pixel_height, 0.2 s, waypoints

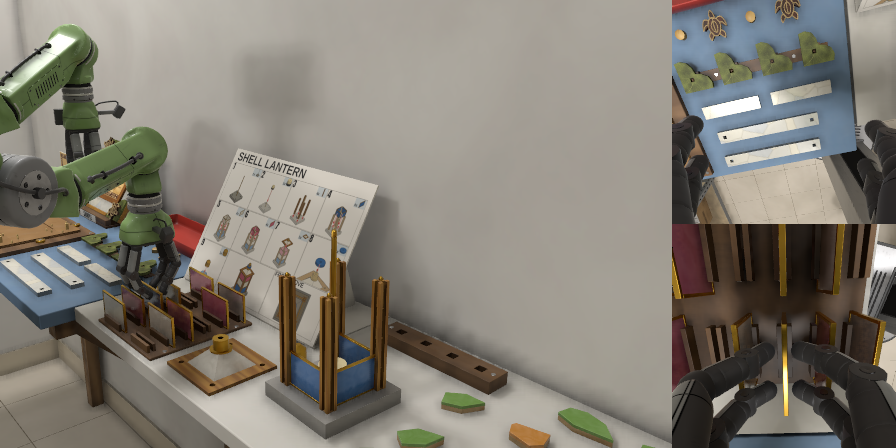R -338 500 1177, 0 100 0, -74 0 -67, 13, tips 18 -15 147, 18 14 147, -18 14 147, -18 -14 146. L -520 338 1403, 0 100 0, 47 0 -88, 126, tips 18 74 147, 18 -74 147, -18 -74 147, -18 74 147. Base. Camera 561, 0 30 95, 100 -1 0

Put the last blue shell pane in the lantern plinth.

R150286061500500500501t500499499i500500500m500500500r500499500 L085171223500500500500 B500500500
